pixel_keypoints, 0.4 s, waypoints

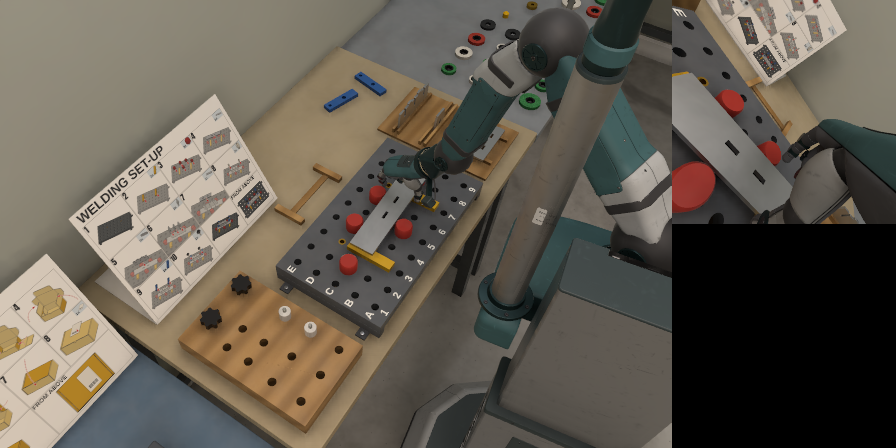R 146 -78 1459, 11 45 89, -84 -43 32, 47, tips 15 5 125, 15 89 126, 6 43 74. Base. Camera 2050, 0 -60 -80

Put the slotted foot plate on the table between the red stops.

R570391518583440518561424517t499500500i500499500m500500500 B500500500
